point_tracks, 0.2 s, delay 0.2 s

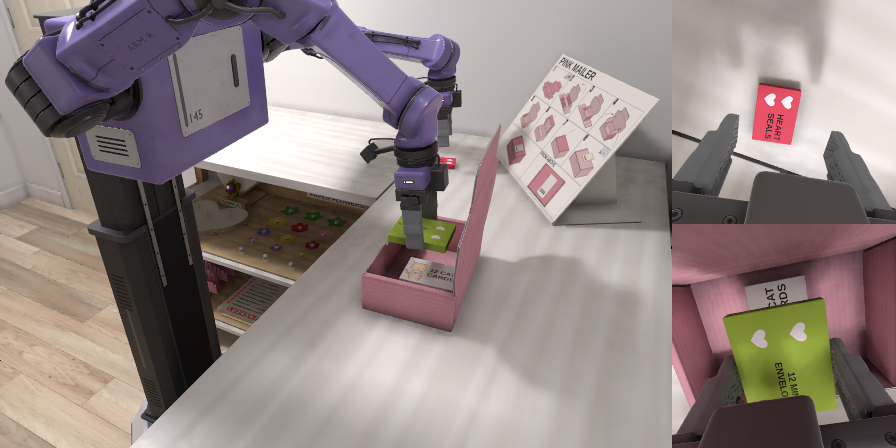R 147 9 839, 15 88 44, -41 46 -78, 77. L 285 -229 1285, 16 87 46, -28 49 -83, 77. Base. Camera 1336, -3 -87 -50
0: (416.0, 161.9, 0.786)
1: (428.8, 215.3, 0.877)
2: (413.2, 242.0, 0.801)
10: (441.3, 89.5, 1.230)
11: (442.3, 141.9, 1.244)
12: (445.7, 129.3, 1.325)
base: (0.000, 0.000, 0.000)

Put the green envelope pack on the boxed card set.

0: (423.9, 198.8, 0.810)
1: (435.5, 247.3, 0.901)
2: (421.3, 275.5, 0.826)
10: (441.5, 89.7, 1.230)
11: (442.4, 142.1, 1.244)
12: (445.9, 129.4, 1.325)
